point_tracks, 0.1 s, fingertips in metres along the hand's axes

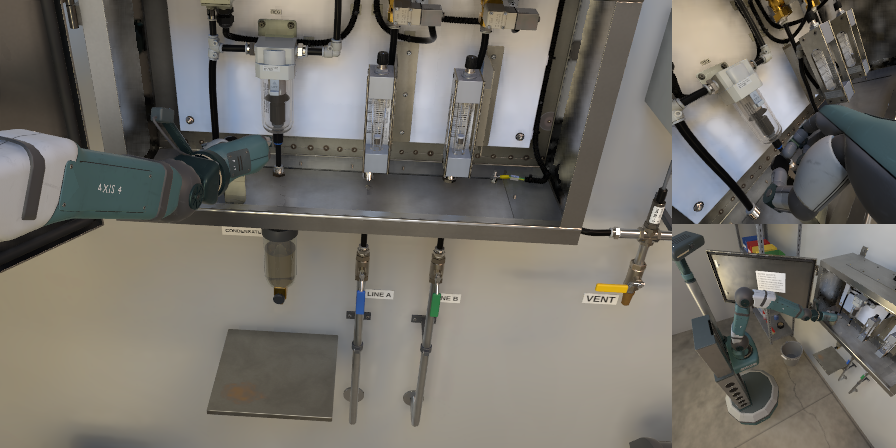R -157 -120 1049, -31 -23 92, 95 -16 28, 8, tips 17 30 106, 18 62 108, 6 44 67. Camera 584, 3 -83 -55
0: (246.7, 154.6, 0.938)
1: (221.9, 144.6, 1.045)
2: (240.4, 142.2, 1.053)
3 thumb: (0.017, 0.030, 0.106)
4 index: (0.018, 0.062, 0.108)
5 middle: (0.006, 0.044, 0.067)

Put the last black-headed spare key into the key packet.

0: (246.8, 161.1, 0.944)
1: (223.0, 150.4, 1.051)
2: (240.0, 148.2, 1.058)
3 thumb: (0.017, 0.030, 0.105)
4 index: (0.018, 0.059, 0.107)
